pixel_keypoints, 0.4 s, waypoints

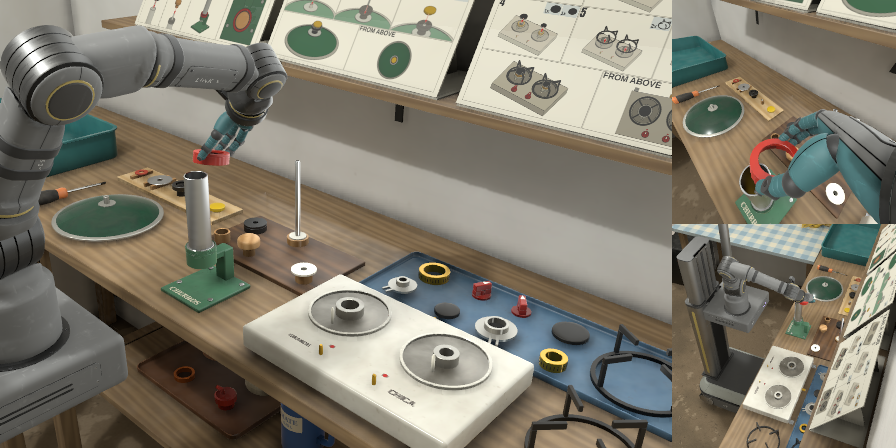R -204 -119 1202, -63 69 36, 31 -20 93, 52, tips 13 6 105, 18 71 105, 3 71 105. Base. Camera 1499, 2 -90 -43

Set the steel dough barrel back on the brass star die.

R404319496352402499368397488t504542488i499471493m501484497 B500500500
